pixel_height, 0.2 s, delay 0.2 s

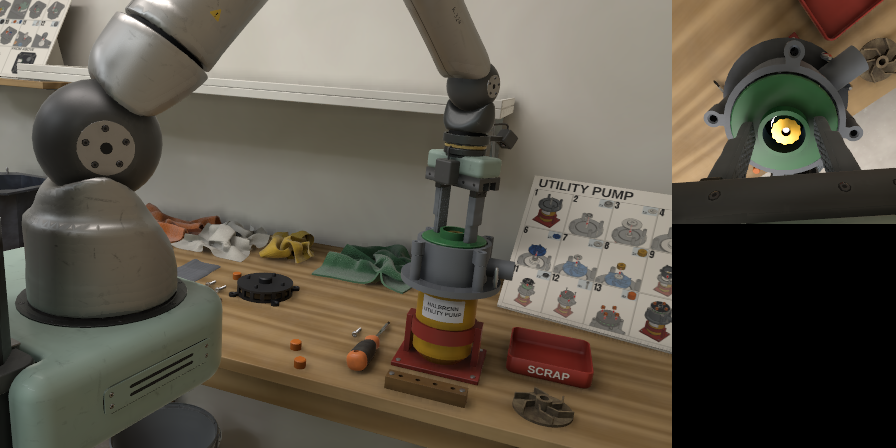R 204 223 870, 0 100 1, 58 0 -82, 54. Base. Camera 448, 2 25 97, 100 -7 0

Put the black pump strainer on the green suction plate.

R455220239 B500500500
